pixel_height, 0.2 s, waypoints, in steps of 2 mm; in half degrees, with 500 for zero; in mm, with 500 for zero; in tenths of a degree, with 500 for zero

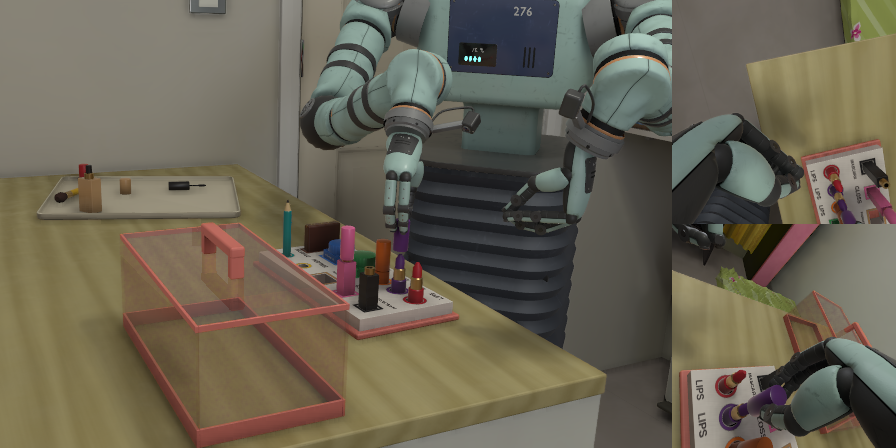R 95 277 1007, 0 100 -1, -35 -1 -94, 14, tips 13 25 104, 20 53 105, 6 52 105. L 216 238 914, -79 47 40, -42 -88 21, 0, tips 10 -34 103, 18 -39 104, 3 -42 105. Base. Camera 1195, 1 27 96, 100 -4 0

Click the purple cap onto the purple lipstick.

R400226456499500499486t500504499i499497499m500499499 L512214478500500500500t501498499i501498500m500501499 B500500500
